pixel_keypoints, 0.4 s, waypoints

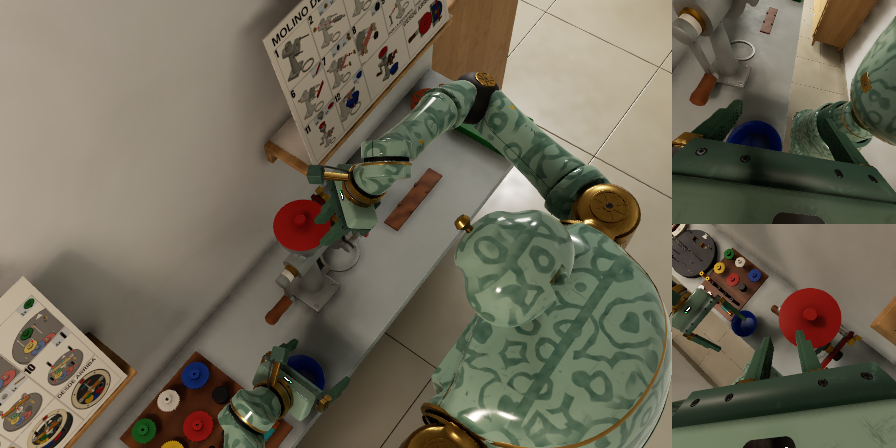R -19 9 1369, -46 51 72, -24 -86 45, 32. L -34 255 1439, 52 -27 81, 79 51 -34, 110. Base. Camera 2315, -7 -47 -88

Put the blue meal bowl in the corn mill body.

R549481502521564495507532491 L442751500 B500500500
